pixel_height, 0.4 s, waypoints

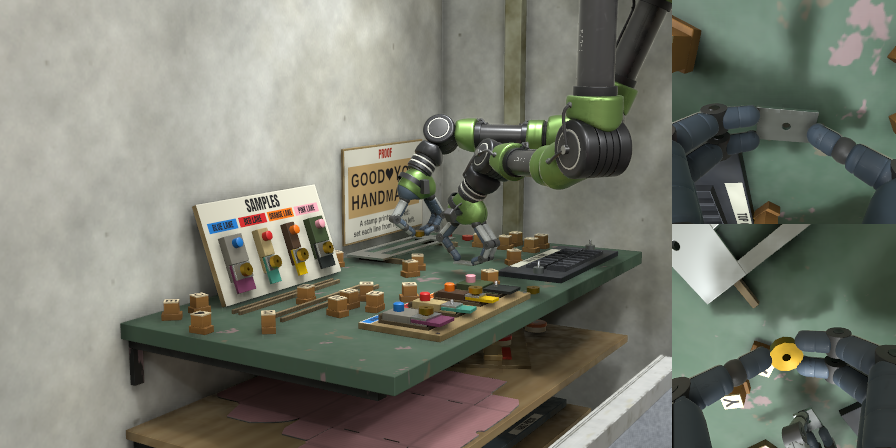R 182 367 2140, 5 100 3, 90 -5 43, 17, tips 0 -17 128, 12 17 131, -12 16 130. L 274 405 2009, 1 100 0, -75 1 66, 36, tips 0 27 129, 12 -27 130, -12 -26 131. Base. Camera 435, 0 16 99, 100 1 0

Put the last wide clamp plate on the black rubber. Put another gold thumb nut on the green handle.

R418229081499499500485t500504498i500495498m500496498 L474245079500426500485t500495498i500505499m500505498 B500501500
